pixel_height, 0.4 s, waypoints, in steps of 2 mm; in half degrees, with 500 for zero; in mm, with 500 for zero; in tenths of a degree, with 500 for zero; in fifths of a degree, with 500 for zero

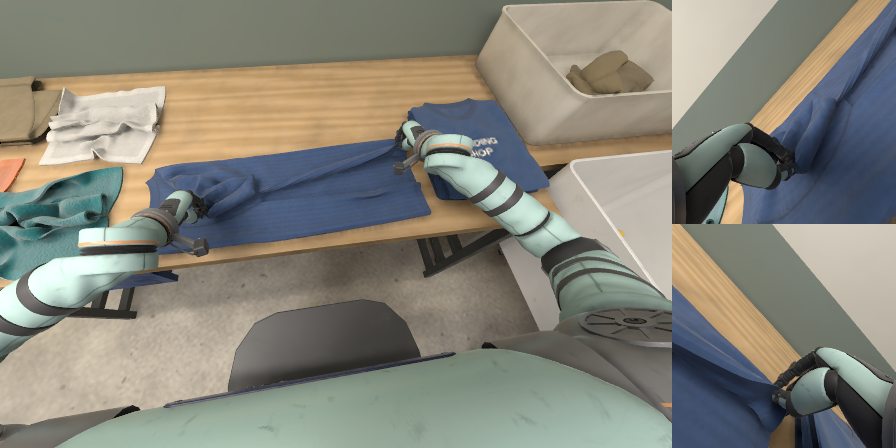R 184 451 444, -5 93 37, -13 -37 92, 0, tips 13 38 102, 18 48 105, 1 45 104. L -282 446 225, -2 98 20, 13 21 -97, 0, tips 13 -42 102, 19 -49 106, 5 -41 102. Base. Head -9 54. Camera 1291, 3 91 42, 100 -3 0

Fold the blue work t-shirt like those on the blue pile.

R397141418494500500500t505532479i499474486m503490495 L201219419492500499500t506470479i497526486m500506497 B500500500 E500500
